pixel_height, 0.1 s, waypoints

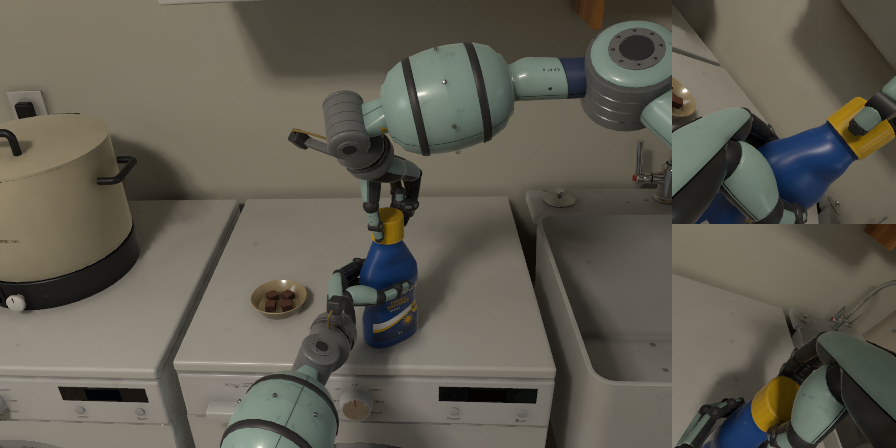R 46 474 799, 0 100 1, 62 0 78, 40, tips 12 18 124, 24 74 125, 7 73 125, -10 43 56. L 45 570 802, 85 7 52, 52 0 -85, 48, tips 15 -14 125, 21 -77 125, 4 -77 125, -12 -77 121. Camera 687, -3 51 86, 100 7 0

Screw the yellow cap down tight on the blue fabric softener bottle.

R389223212500553500485t510534489i498482496m499484494r500500500 L388275117500500501486t501464491i499521496m500511498r500505499
